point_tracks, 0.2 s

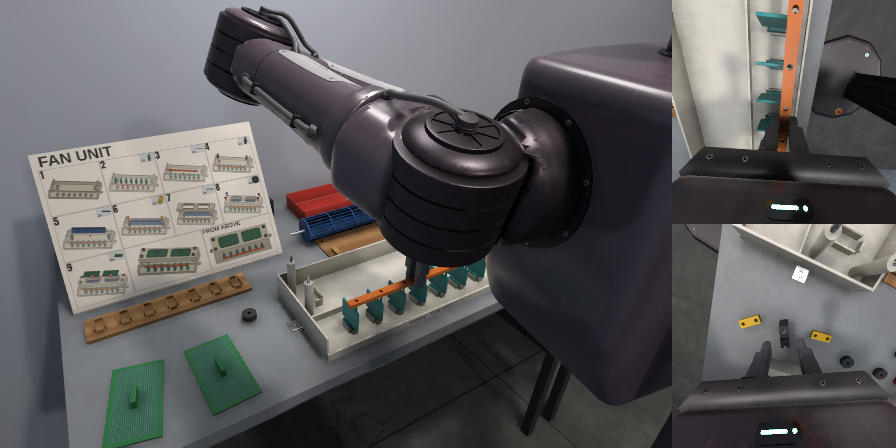R 408 -31 1031, -1 86 50, -83 -28 47, 36. L 143 97 810, -1 86 50, 50 44 -75, 13. Base. Camera 569, 1 -86 -51
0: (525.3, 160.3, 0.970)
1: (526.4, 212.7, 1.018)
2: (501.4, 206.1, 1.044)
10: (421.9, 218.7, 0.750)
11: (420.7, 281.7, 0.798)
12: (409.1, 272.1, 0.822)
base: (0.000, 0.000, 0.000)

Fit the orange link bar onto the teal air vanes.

0: (525.3, 160.3, 0.970)
1: (526.5, 212.7, 1.018)
2: (501.4, 206.1, 1.044)
10: (421.9, 221.6, 0.753)
11: (418.3, 282.3, 0.805)
12: (411.3, 276.4, 0.820)
